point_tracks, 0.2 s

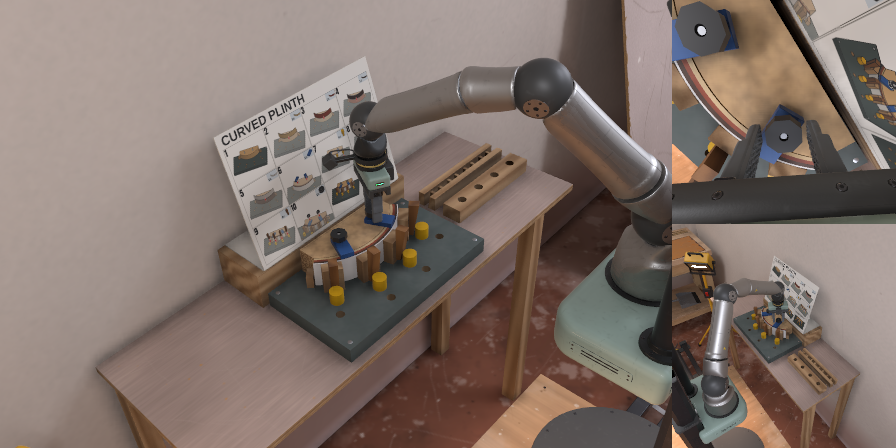R 81 -31 1600, 7 78 63, -28 -59 76, 43. Base. Camera 1958, -7 -78 -63
0: (369.9, 163.0, 1.524)
1: (377.0, 217.2, 1.576)
2: (367.8, 200.5, 1.624)
base: (0.000, 0.000, 0.000)

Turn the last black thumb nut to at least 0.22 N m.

0: (370.4, 153.2, 1.506)
1: (377.5, 208.4, 1.557)
2: (368.1, 191.7, 1.605)
